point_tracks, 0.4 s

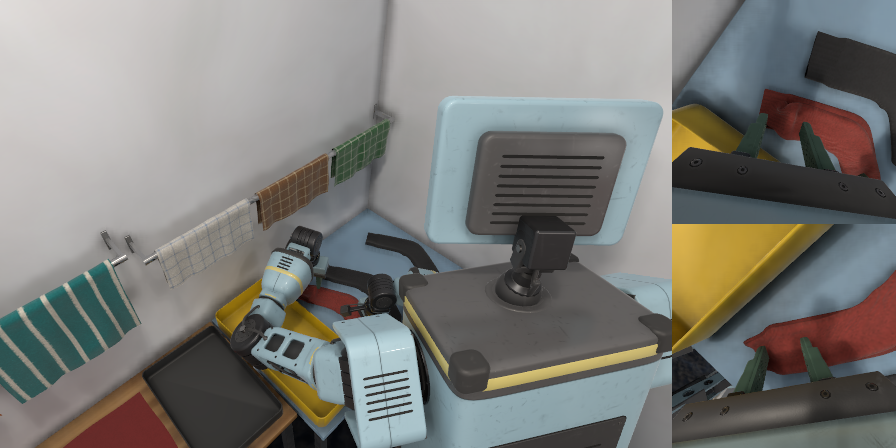R 89 329 1217, -14 74 66, -37 -65 66, 44. L -80 182 1300, 0 65 76, 97 17 -15, 44. Base. Camera 1099, 2 -72 -70
0: (374.0, 311.2, 1.138)
1: (370.4, 345.4, 1.196)
2: (361.2, 327.0, 1.238)
10: (307.2, 258.8, 1.209)
11: (319.2, 283.5, 1.295)
12: (299.3, 279.6, 1.305)
base: (0.000, 0.000, 0.000)

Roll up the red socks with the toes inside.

0: (373.0, 309.7, 1.144)
1: (369.0, 342.9, 1.204)
2: (360.8, 326.4, 1.242)
10: (307.2, 258.7, 1.209)
11: (319.2, 283.5, 1.295)
12: (299.2, 279.6, 1.305)
